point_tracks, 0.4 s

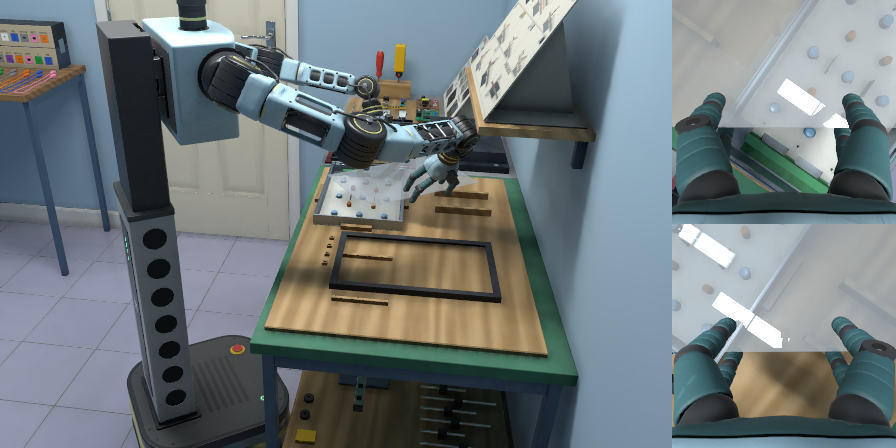R 242 -91 1640, -24 55 80, 89 -20 41, 94, tips 19 -55 131, 19 55 131, -19 56 131, -19 -56 131. L 137 -174 1793, 21 98 2, -89 20 -41, 112, tips 19 66 131, 19 -66 131, -19 -66 131, -19 66 131. Base. Camera 777, 2 -88 -47
0: (444.6, 159.6, 1.544)
1: (408.8, 192.4, 1.616)
2: (444.8, 184.6, 1.663)
3: (0.019, -0.055, 0.131)
4: (0.019, 0.055, 0.131)
5: (-0.019, 0.056, 0.131)
6: (-0.019, -0.056, 0.131)
10: (373.8, 121.5, 1.790)
11: (362.4, 166.1, 1.766)
12: (401.8, 158.8, 1.819)
13: (0.019, 0.066, 0.131)
14: (0.019, -0.066, 0.131)
15: (-0.019, -0.066, 0.131)
16: (-0.019, 0.066, 0.131)
base: (0.000, 0.000, 0.000)

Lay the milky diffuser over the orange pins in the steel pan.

0: (444.3, 159.4, 1.545)
1: (408.4, 192.1, 1.617)
2: (444.5, 184.3, 1.664)
3: (0.019, -0.056, 0.132)
6: (-0.019, -0.055, 0.131)
10: (373.9, 121.6, 1.789)
11: (362.6, 166.2, 1.764)
12: (402.0, 158.9, 1.818)
13: (0.019, 0.066, 0.132)
15: (-0.019, -0.064, 0.132)
16: (-0.019, 0.065, 0.132)
base: (0.000, 0.001, 0.009)
